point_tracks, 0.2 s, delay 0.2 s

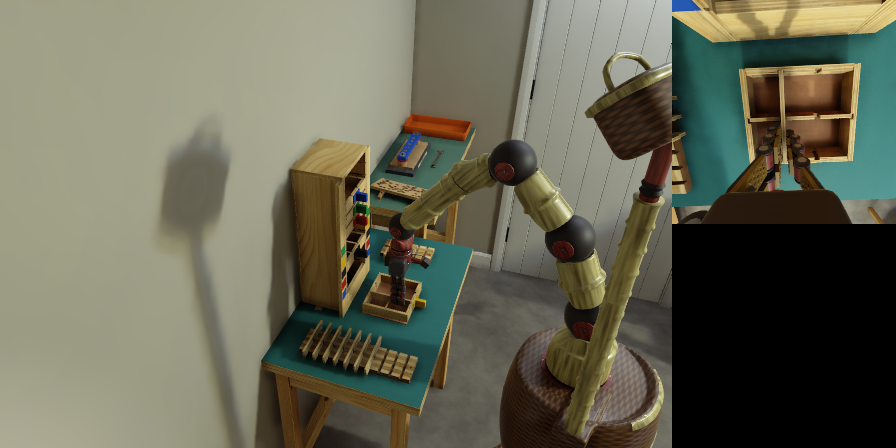R 202 236 1810, 2 83 56, 38 -53 76, 5. Base. Camera 1268, -3 -82 -56
0: (399.3, 267.1, 1.743)
1: (396.6, 298.8, 1.801)
2: (398.9, 293.9, 1.820)
base: (0.000, 0.000, 0.000)

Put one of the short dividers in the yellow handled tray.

0: (399.1, 270.3, 1.750)
1: (396.9, 301.3, 1.809)
2: (398.7, 297.4, 1.825)
